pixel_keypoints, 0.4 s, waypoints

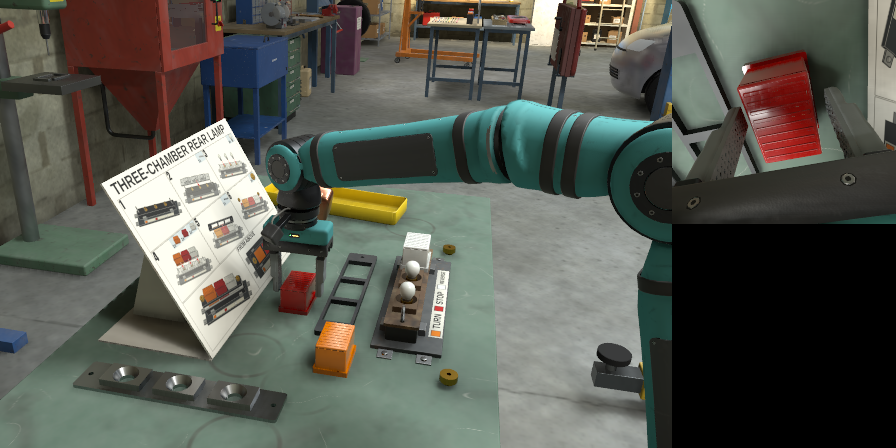R -66 108 1053, -2 92 39, -97 -11 20, 65. Camera 546, 3 -92 -39

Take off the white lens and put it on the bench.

R467448482492551482442542483
